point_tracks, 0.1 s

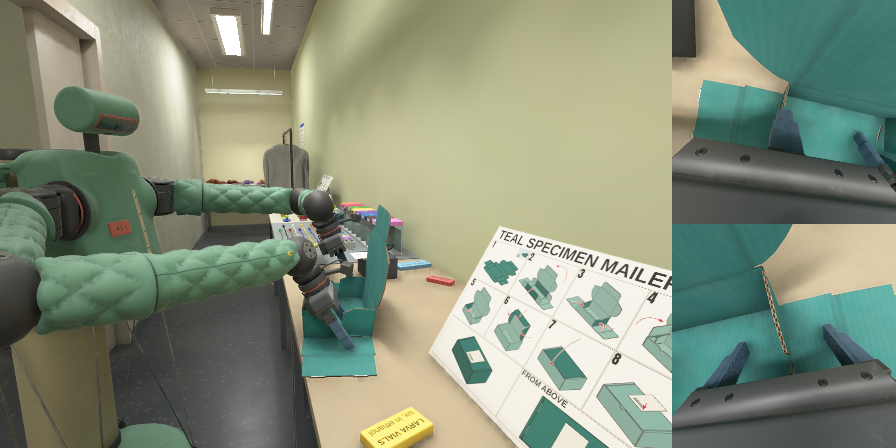R 25 244 842, 53 83 15, 2 17 -98, 104. L 36 138 1055, 41 90 16, 2 17 -99, 0. Base. Camera 404, -1 -98 -17
0: (317.5, 287.7, 0.824)
1: (344.7, 318.6, 0.903)
2: (347.2, 343.6, 0.782)
10: (330.4, 233.7, 1.035)
11: (347.8, 272.3, 1.045)
12: (347.4, 270.2, 1.064)
base: (0.000, 0.000, 0.000)

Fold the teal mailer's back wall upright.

0: (317.1, 293.5, 0.826)
1: (344.6, 323.7, 0.905)
2: (347.1, 349.2, 0.783)
10: (326.3, 236.2, 1.036)
11: (344.7, 274.4, 1.045)
12: (344.4, 272.3, 1.065)
